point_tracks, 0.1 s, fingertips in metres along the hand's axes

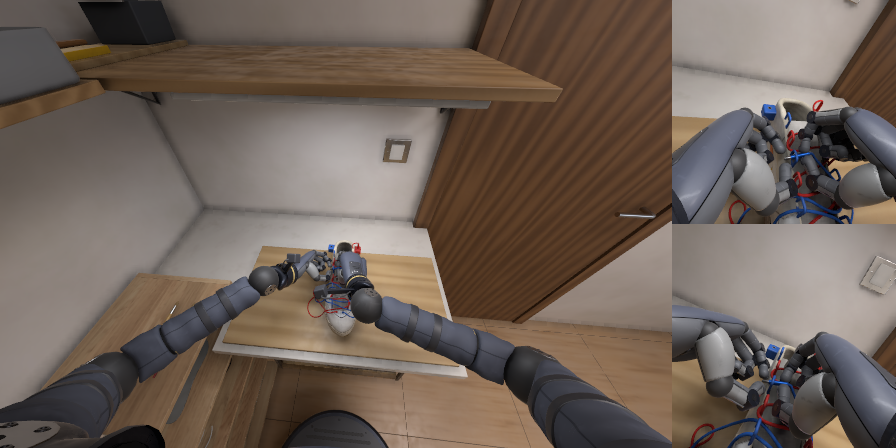R 7 137 698, -29 31 91, 9 -93 34, 0, tips 17 36 106, 19 53 108, 7 44 67, -10 41 59, -22 41 53. L -12 146 702, 81 43 39, -1 68 -74, 4, tips 17 -33 106, 18 -61 108, 6 -43 74, -10 -40 66, -22 -39 59. Base. Camera 1561, 0 -71 -70
0: (350.8, 261.1, 0.589)
1: (337.0, 270.2, 0.695)
2: (337.5, 263.8, 0.702)
3 thumb: (0.017, 0.036, 0.106)
4 index: (0.019, 0.053, 0.108)
5 middle: (0.007, 0.044, 0.067)
6 ring: (-0.010, 0.041, 0.059)
7 little: (-0.022, 0.041, 0.053)
10: (297.5, 255.2, 0.655)
11: (331.0, 272.9, 0.693)
12: (331.1, 266.5, 0.711)
13 thumb: (0.017, -0.033, 0.106)
14 index: (0.018, -0.061, 0.108)
15 middle: (0.006, -0.043, 0.074)
16 ring: (-0.010, -0.040, 0.066)
17 little: (-0.022, -0.039, 0.059)
base: (0.000, 0.000, 0.000)

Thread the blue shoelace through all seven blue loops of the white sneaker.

0: (349.4, 261.6, 0.591)
1: (335.9, 270.6, 0.697)
2: (336.4, 264.2, 0.703)
3 thumb: (0.017, 0.038, 0.105)
4 index: (0.020, 0.050, 0.107)
7 little: (-0.021, 0.040, 0.054)
10: (297.9, 255.2, 0.655)
11: (331.3, 272.9, 0.693)
12: (331.4, 266.5, 0.711)
14 index: (0.018, -0.060, 0.107)
17 little: (-0.021, -0.039, 0.059)
